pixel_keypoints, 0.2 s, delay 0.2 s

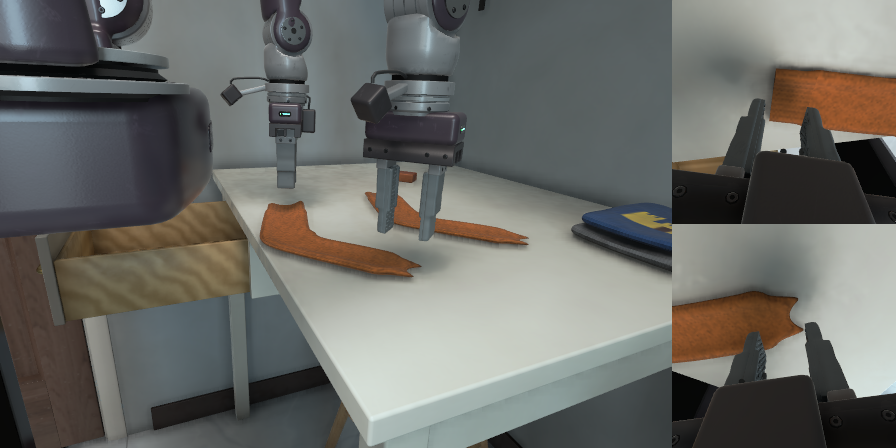R 79 0 441, -3 95 32, 89 17 -43, 37. L -83 -78 663, -4 95 31, 5 31 -95, 34. Base. Camera 975, 3 -95 -32

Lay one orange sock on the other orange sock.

R579385530543531528590548532 L449352528448463520450453520 B500500500
